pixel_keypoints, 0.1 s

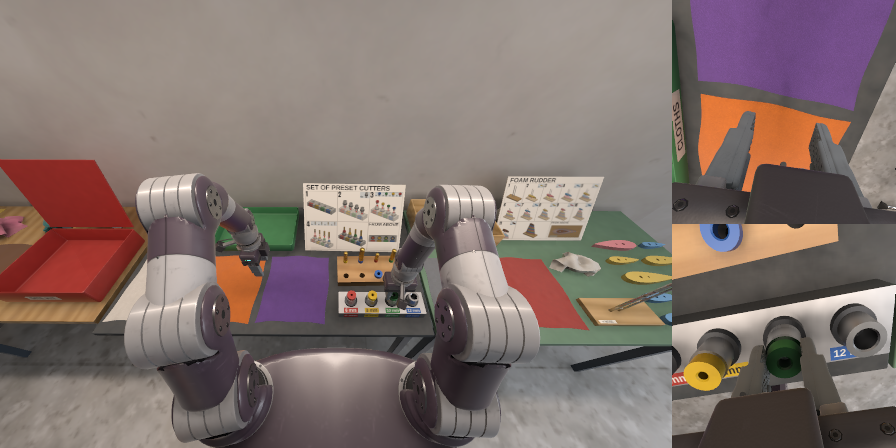R 201 247 782, 0 66 75, 100 0 0, 31. L -258 143 771, 1 67 74, -1 74 -67, 52. Base. Head 0 48. Camera 838, 0 -67 -74

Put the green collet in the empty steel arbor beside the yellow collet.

R564579500547604500565604500 L415529500422574500427547500 B500500500
